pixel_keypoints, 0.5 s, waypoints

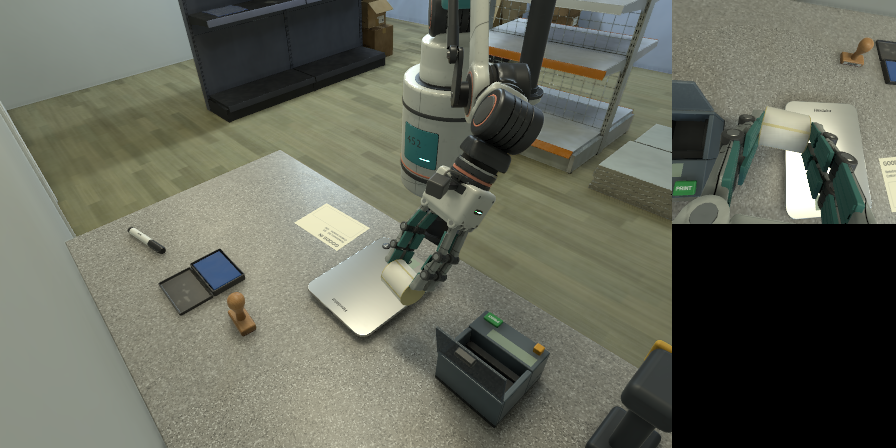R 124 67 683, -45 83 34, -47 -54 69, 55. Camera 625, -7 -78 -62

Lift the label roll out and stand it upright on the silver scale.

R592473640553564615536531602
